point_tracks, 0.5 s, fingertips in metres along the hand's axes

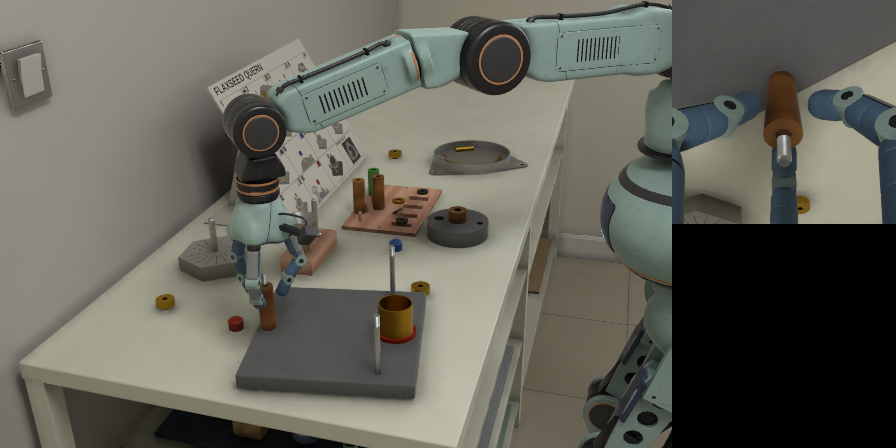R -105 98 1150, 2 91 41, -94 15 -31, 36, tips 0 -26 146, 23 13 146, -22 13 147. Base. Camera 647, -5 -91 -41
0: (258.7, 214.6, 1.101)
1: (281.7, 286.2, 1.159)
2: (244.9, 293.1, 1.142)
3 thumb: (0.000, -0.026, 0.146)
4 index: (0.023, 0.013, 0.146)
5 middle: (-0.022, 0.013, 0.147)
base: (0.000, 0.000, 0.000)

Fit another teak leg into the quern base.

0: (259.0, 156.8, 1.090)
1: (282.9, 231.6, 1.148)
2: (245.3, 238.5, 1.130)
3 thumb: (0.000, -0.027, 0.147)
5 middle: (-0.024, 0.013, 0.147)
